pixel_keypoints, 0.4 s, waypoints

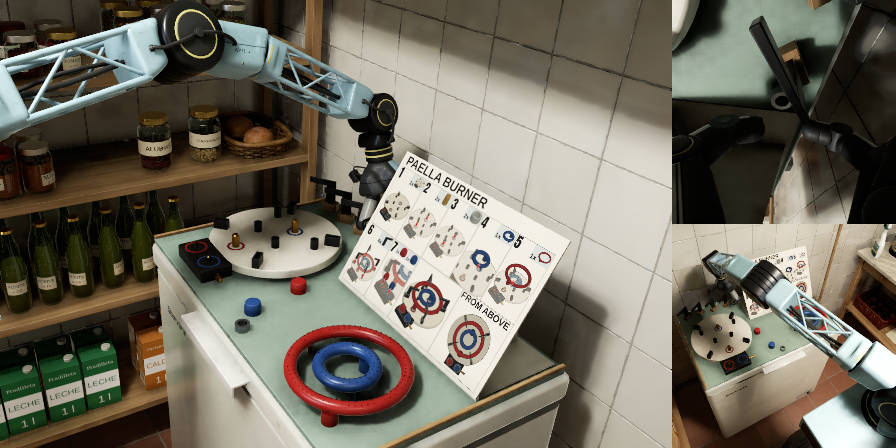R 126 29 1496, 18 95 27, 77 -31 56, 37, tips 0 -31 158, 30 125 157, 0 28 160, -30 122 159. Base. Camera 1623, 5 -89 -46

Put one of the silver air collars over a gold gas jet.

R545467514543549513564535515t500500500i500500501m500500500r500503497 B500500500
